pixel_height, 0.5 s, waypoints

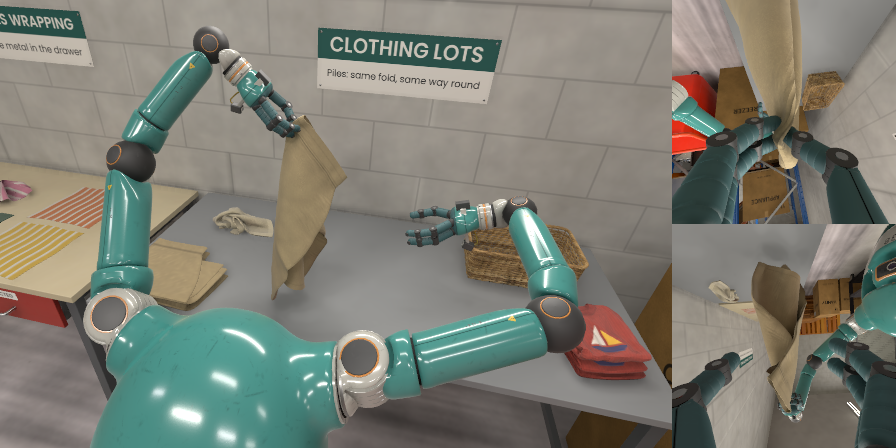R 212 492 812, -93 31 20, -22 -1 -98, 92, tips 0 -55 145, 12 54 146, -12 54 146. L -86 282 882, 72 69 -4, 24 -19 95, 0, tips 0 5 145, 12 -11 147, -12 -12 146. Base. Camera 828, 2 52 85, 100 -4 0

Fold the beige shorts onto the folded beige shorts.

R414225336t500500500i500500500m500500500 L292125547500500500500t500475484i500522489m500520491 B500500500
